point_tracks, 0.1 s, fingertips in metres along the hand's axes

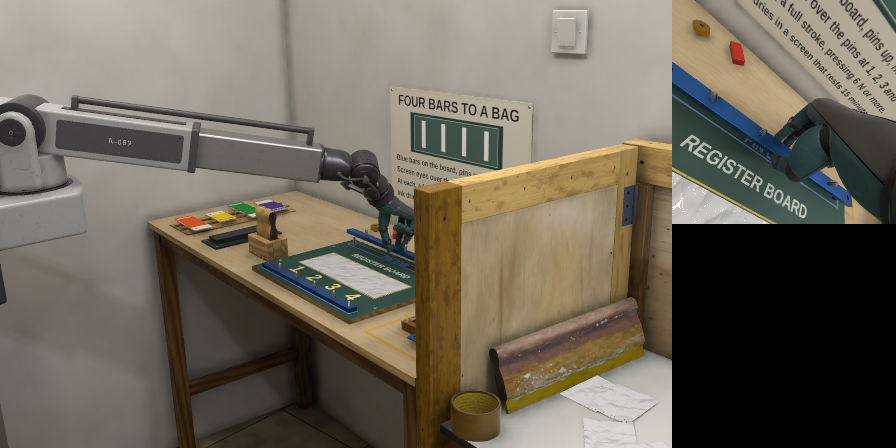R 143 51 1832, -1 97 26, 82 -14 56, 16, tips 14 30 122, 24 62 123, 6 62 123, -8 28 64, -17 31 56. Base. Camera 645, -4 -96 -29
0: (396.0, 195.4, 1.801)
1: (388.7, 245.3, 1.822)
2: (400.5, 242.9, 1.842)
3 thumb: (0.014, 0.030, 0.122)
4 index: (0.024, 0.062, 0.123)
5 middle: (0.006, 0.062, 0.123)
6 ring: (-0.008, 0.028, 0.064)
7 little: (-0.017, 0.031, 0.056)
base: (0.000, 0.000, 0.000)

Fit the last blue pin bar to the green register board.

0: (395.3, 195.7, 1.803)
1: (390.8, 245.2, 1.827)
2: (397.9, 243.8, 1.839)
3 thumb: (0.017, 0.055, 0.112)
4 index: (0.021, 0.048, 0.119)
5 middle: (0.006, 0.051, 0.118)
6 ring: (-0.008, 0.029, 0.063)
7 little: (-0.017, 0.031, 0.058)
